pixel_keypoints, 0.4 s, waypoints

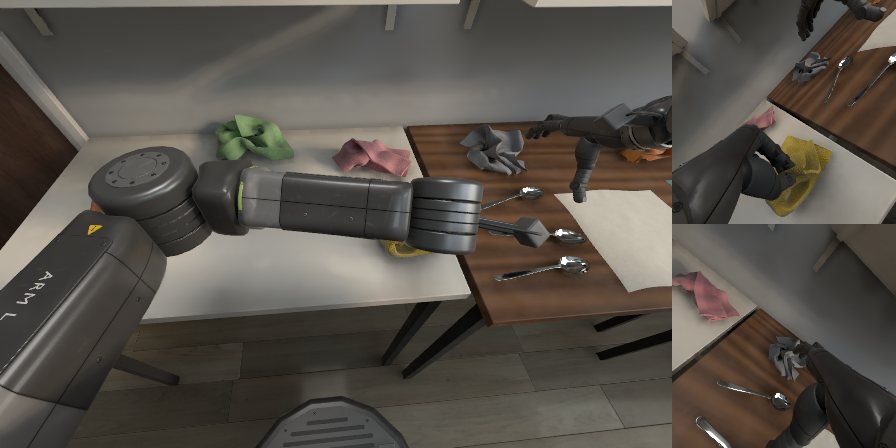R 405 -105 515, -2 56 83, -7 -83 56, 96, tips 15 -36 106, 21 130 107, 4 130 108, -13 131 105, -31 125 83. L 149 11 490, 1 53 85, -24 82 -51, 3, tips 15 -35 125, 22 -52 126, 4 -54 125, -12 -45 121, -28 -49 110. Base. Head -5 42. Camera 467, 1 -61 -79

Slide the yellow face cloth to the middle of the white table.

R763332500t500500500i500500500m500500499r500500500l500500500 L585428476567504481567492477t503466485i497520491m500507497r500501499l500500500 B500500500
